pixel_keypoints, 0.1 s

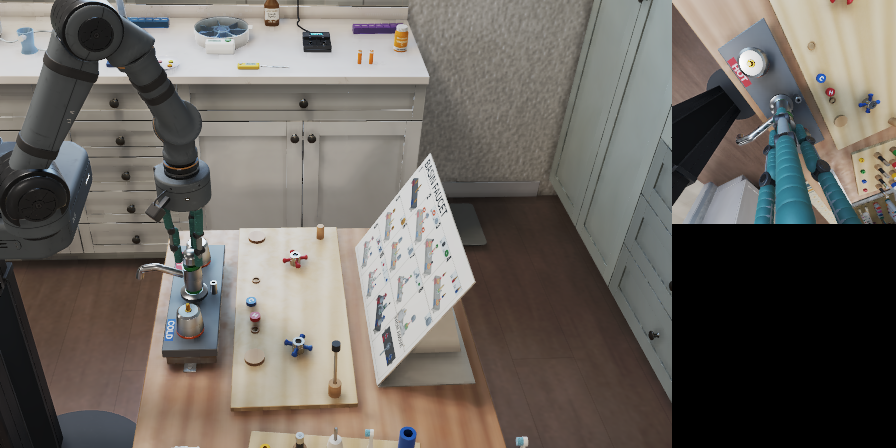R -289 60 1461, -4 80 60, 95 -15 26, 32. Base. Camera 1093, 4 -80 -60

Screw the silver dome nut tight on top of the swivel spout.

R350470500344540507366546493 B500500500
